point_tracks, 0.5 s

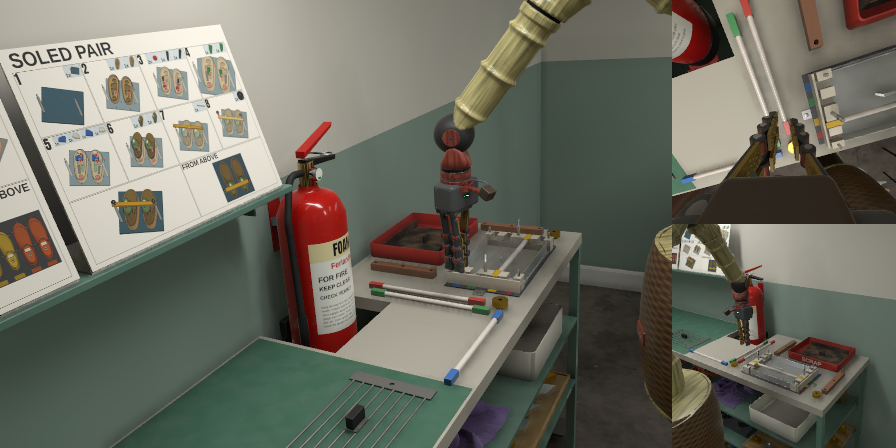R 265 78 1404, 10 94 33, 72 -30 62, 18. Base. Camera 645, -9 -94 -32
0: (455.9, 206.4, 1.364)
1: (452.5, 261.9, 1.392)
2: (463.2, 256.1, 1.416)
base: (0.000, 0.000, 0.000)

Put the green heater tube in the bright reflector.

0: (445.0, 236.2, 1.357)
1: (443.3, 292.0, 1.381)
2: (450.3, 285.0, 1.411)
